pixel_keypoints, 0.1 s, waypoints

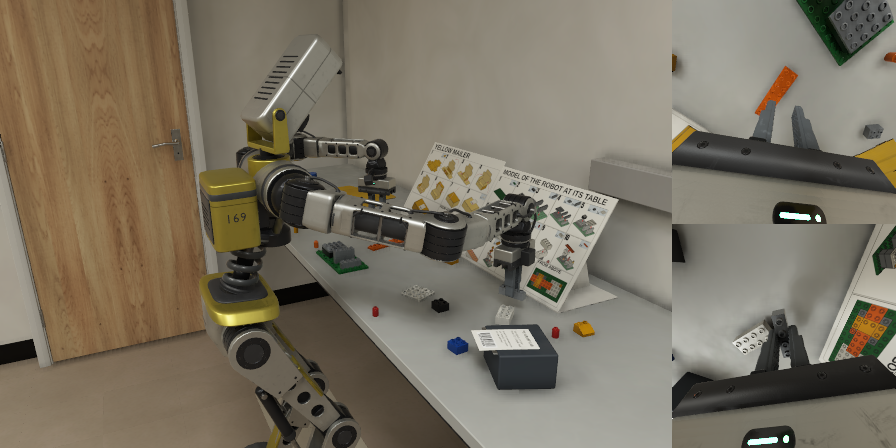R 429 160 1339, 5 95 32, 72 -25 65, 14. L 133 -32 1765, 4 95 31, -83 -14 54, 24. Base. Camera 644, -4 -95 -32

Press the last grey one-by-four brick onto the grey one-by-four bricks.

R637513543633581544637577539 L539430500534483500546485500 B500500500
